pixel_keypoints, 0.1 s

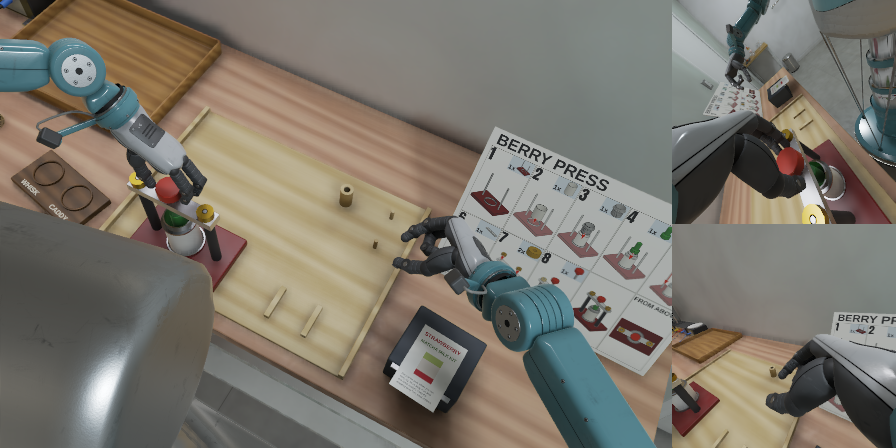R 99 36 843, -74 12 66, 31 -81 50, 15, tips 15 25 125, 15 68 126, 7 44 74. L -256 -55 911, -6 51 86, -93 -34 14, 46, tips 16 -16 124, 21 -77 126, 4 -77 125. Camera 960, 5 -51 -86

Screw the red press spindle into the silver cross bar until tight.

R645523500565554499572519501t500500500i500500500m499500500 L317371500310445493356448506t500500500i500500500m500499500
